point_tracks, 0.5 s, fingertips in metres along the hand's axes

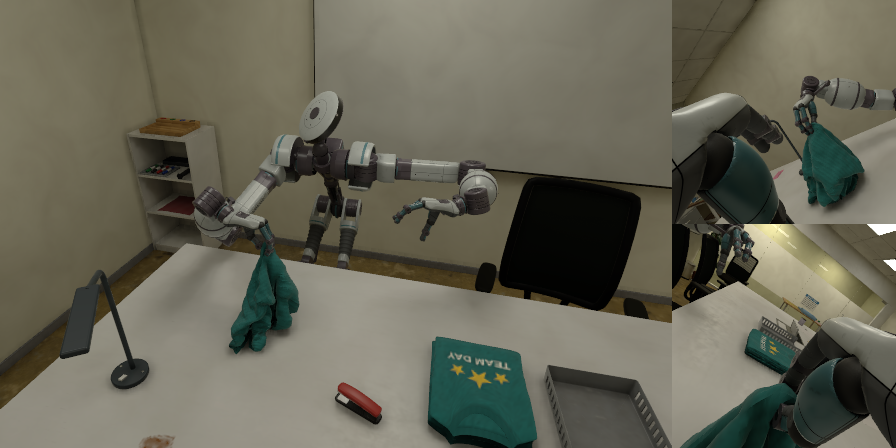R -244 89 1406, 37 88 30, 85 -19 -49, 1, tips 24 50 151, 28 72 154, 6 71 155. L 270 12 1457, -64 73 24, 74 50 46, 119, tips 22 14 152, 30 -130 154, 6 -130 154. Base. Camera 1051, 1 -87 -49
0: (249.9, 218.0, 1.370)
1: (262.4, 248.9, 1.412)
2: (267.0, 248.0, 1.401)
3 thumb: (0.024, 0.050, 0.151)
4 index: (0.028, 0.072, 0.154)
5 middle: (0.006, 0.071, 0.155)
10: (433.3, 201.7, 1.428)
11: (422.3, 235.8, 1.489)
12: (397.1, 216.7, 1.425)
13 thumb: (0.022, 0.014, 0.152)
14 index: (0.030, -0.130, 0.154)
15 middle: (0.006, -0.130, 0.154)
base: (0.000, 0.000, 0.000)

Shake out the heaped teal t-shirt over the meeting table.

0: (262.3, 211.7, 1.459)
1: (273.6, 240.8, 1.503)
2: (277.9, 239.9, 1.493)
3 thumb: (0.025, 0.077, 0.139)
4 index: (0.029, 0.049, 0.145)
5 middle: (0.006, 0.059, 0.149)
10: (433.4, 201.7, 1.429)
11: (422.4, 235.8, 1.489)
12: (397.2, 216.7, 1.426)
